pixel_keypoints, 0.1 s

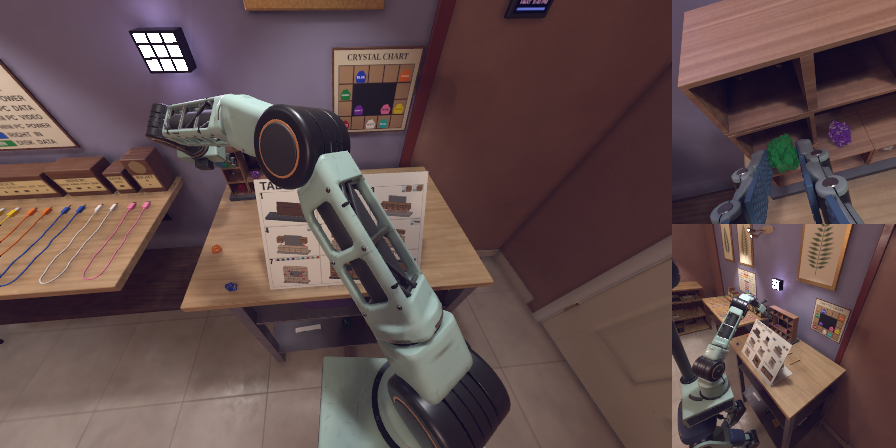R -357 -196 726, -9 -1 100, 99 -9 8, 25. Base. Camera 587, 0 -67 -74

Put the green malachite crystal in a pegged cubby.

R374391517387407515396406514 B500500500
